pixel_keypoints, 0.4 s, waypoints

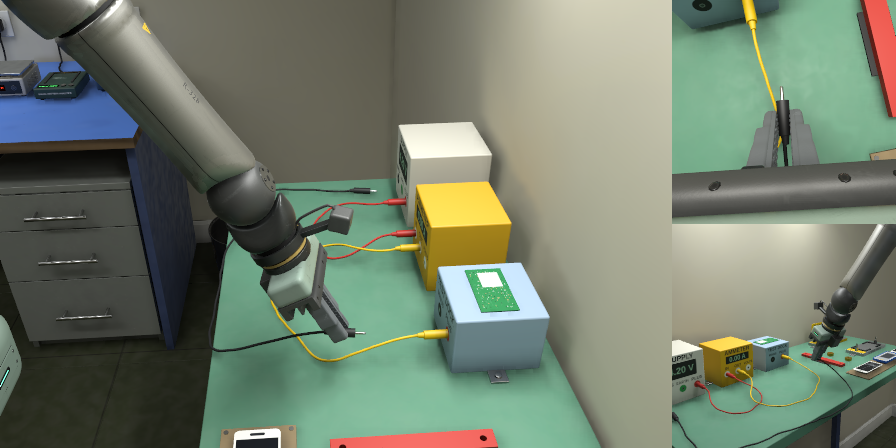R 2 132 823, 49 76 44, -6 53 -84, 10. Base. Camera 624, -1 -85 -53

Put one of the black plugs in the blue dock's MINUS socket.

R506519556547605554549619566 B500500500
